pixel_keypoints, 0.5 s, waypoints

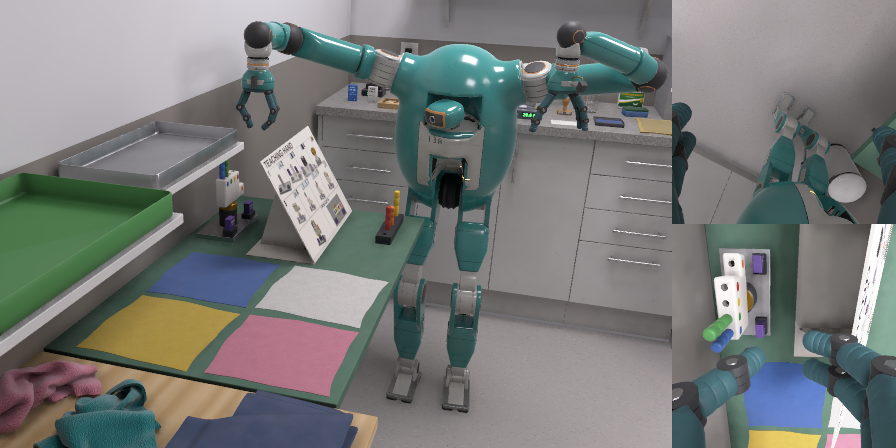R -214 -277 1957, -4 93 36, 98 11 -16, 27, tips 0 -22 146, 12 22 147, -12 21 146. L 594 -263 1902, -3 93 36, -96 7 -27, 126, tips 0 75 145, 12 -74 147, -12 -74 147. Base. Camera 776, 3 -93 -36

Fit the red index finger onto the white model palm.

R480291501468355500489356503t500500500i500500500m500500500 L726285500 B500500500
